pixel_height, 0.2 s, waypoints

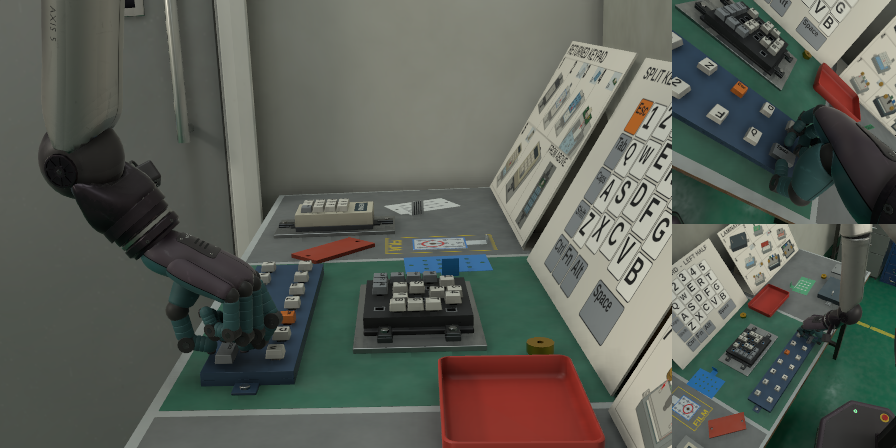R -124 324 787, 1 100 -1, 100 -1 -6, 9, tips 17 29 106, 18 64 107, 6 43 74, -10 40 66, -21 39 60. Base. Camera 341, -1 24 97, 100 5 0

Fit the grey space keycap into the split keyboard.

R227356017500500500495t500505500i500495500m501500500r500500501l501500500 B500500500
